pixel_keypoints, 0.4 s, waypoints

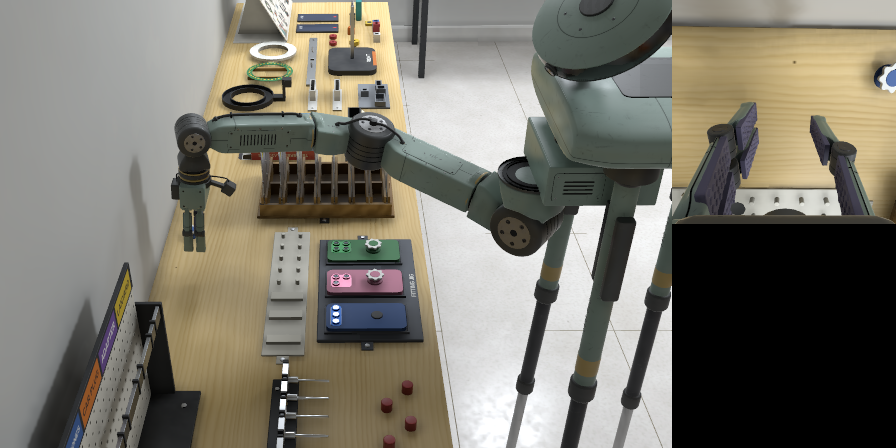R -300 26 1815, -6 83 56, -1 -56 83, 50. Base. Camera 1120, -1 -83 -55

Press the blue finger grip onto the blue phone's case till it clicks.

R359446501359530501363503501 B511458499
